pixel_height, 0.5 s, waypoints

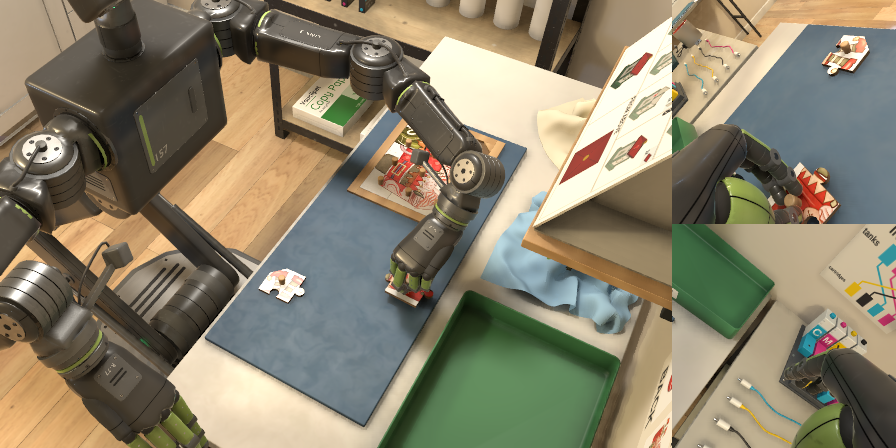R -206 783 344, 0 100 0, 86 0 -50, 96, tips 15 -12 123, 21 106 124, 4 106 125, -13 107 122, -28 104 102. L 128 962 673, 0 100 0, 76 0 65, 5, tips 14 -35 125, 24 -55 126, 6 -55 125, -10 -41 63, -21 -39 57. Base. Camera 1010, 0 77 64, 100 0 0

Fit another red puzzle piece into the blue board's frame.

R157419227500500500500 L409275058500500500495t501496499i500501499m500501500r500500501l500500500 B500500500
